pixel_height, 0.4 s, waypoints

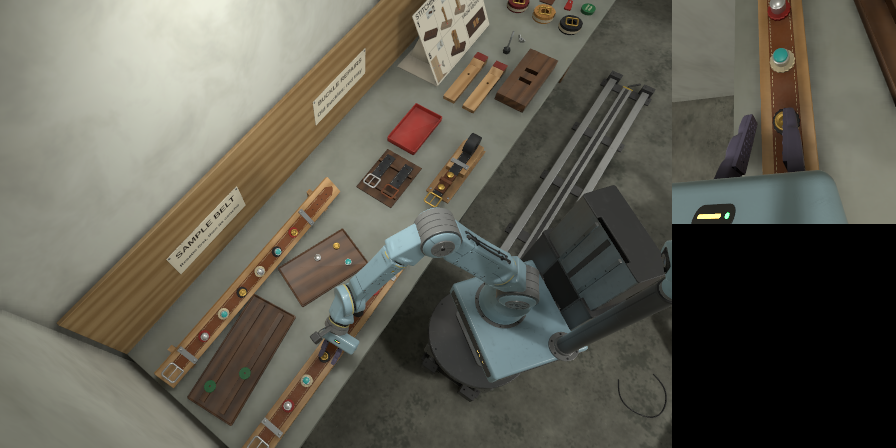R -97 1362 259, -41 64 -65, -85 0 53, 32. Base. Camera 1419, -4 89 44, 100 5 0

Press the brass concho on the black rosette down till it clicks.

R325354053500500500500
